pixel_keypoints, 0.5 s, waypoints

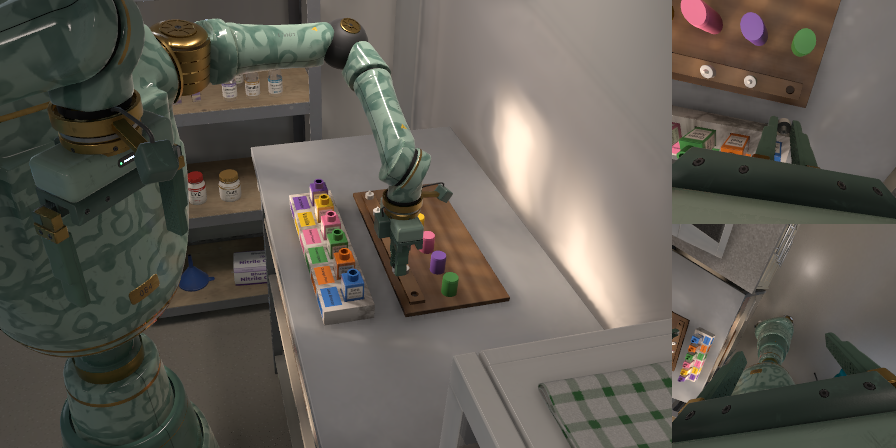R -188 27 608, 0 81 59, -54 49 -68, 110. L 115 75 1232, 0 81 58, 21 57 -80, 18. Base. Camera 879, 0 -81 -59

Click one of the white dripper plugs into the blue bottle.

R267370500 L518469482519557488516546477 B500500500
